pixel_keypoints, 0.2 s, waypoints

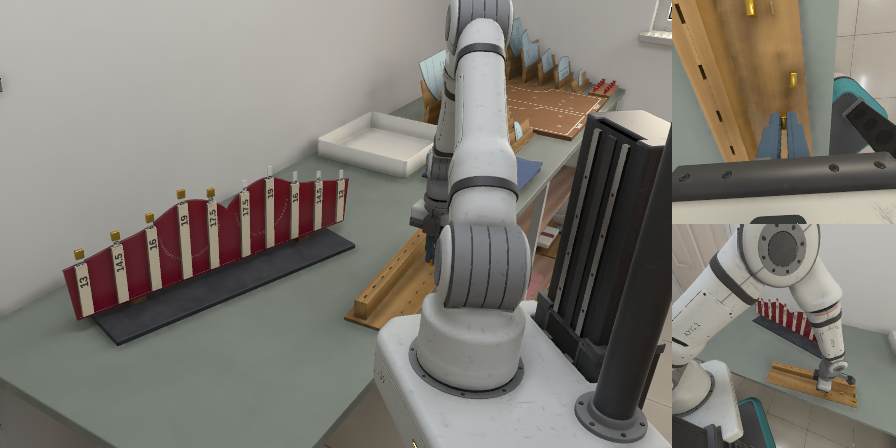R 215 74 1463, -4 89 46, 86 27 -44, 6. Base. Camera 768, 4 -89 -46

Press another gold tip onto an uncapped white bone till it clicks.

R596450485587523484596526486 B500500500
